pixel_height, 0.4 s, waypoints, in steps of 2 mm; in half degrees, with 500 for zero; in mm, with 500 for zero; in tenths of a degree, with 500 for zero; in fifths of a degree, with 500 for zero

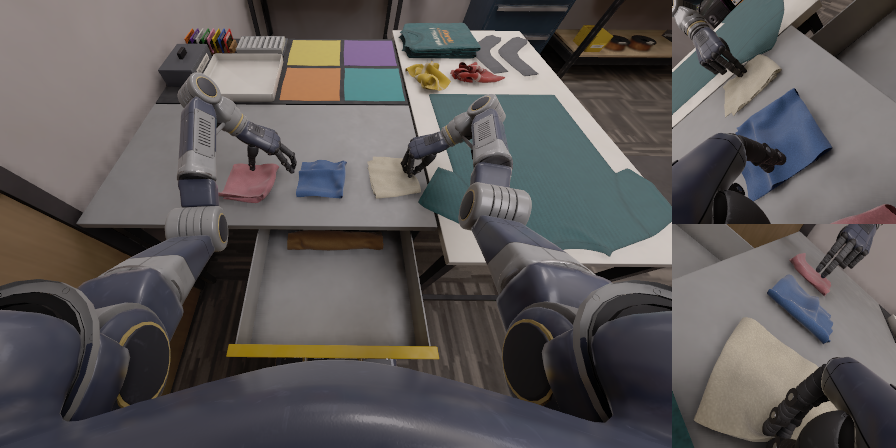R 240 558 511, -11 99 0, -99 -11 0, 0, tips 14 38 125, 25 49 125, 9 52 125, -10 43 56, -22 42 51. L -188 508 482, 0 100 0, -100 0 1, 96, tips 15 12 123, 24 -104 125, 6 -106 125, -10 -40 67, -21 -39 59. Base. Head 0 60. Camera 1336, 0 87 50, 100 0 0

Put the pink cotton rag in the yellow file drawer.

R411166401501500495500t504530487i495488495m497488493r500500500l500500500 L271167414t500500500i500498500m499499500r500500500l500500500 E501500
